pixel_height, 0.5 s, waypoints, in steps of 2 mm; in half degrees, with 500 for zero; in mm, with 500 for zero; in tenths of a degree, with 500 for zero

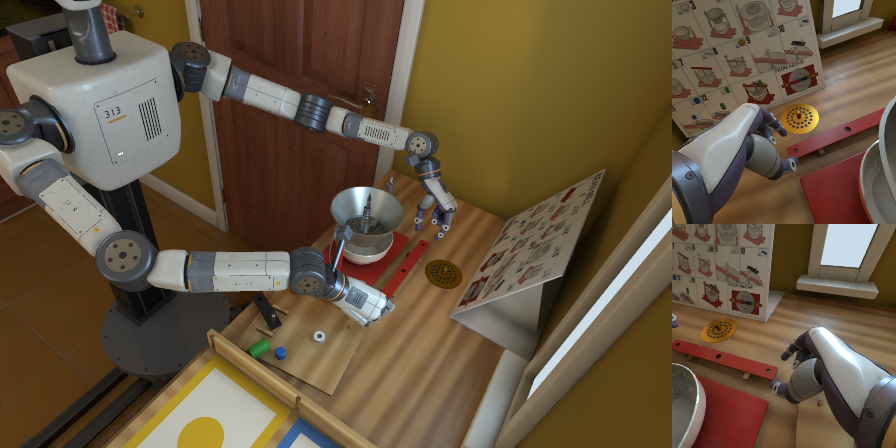R 151 796 595, 33 81 49, 83 0 -56, 22, tips 15 21 124, 15 73 125, 7 43 74, -10 40 66, -22 39 60. L 300 783 816, -23 91 -34, -82 0 57, 23, tips 15 -20 124, 15 -73 126, 6 -43 74, -10 -40 66, -22 -39 60. Base. Camera 1686, 5 69 72, 100 -8 0

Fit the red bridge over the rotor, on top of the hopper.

R377300438499500500500t500500500i500500500m499500499r500500500l501500500 L424238440500498500501t500500500i500500500m500501500r500500501l500500500 B500500500
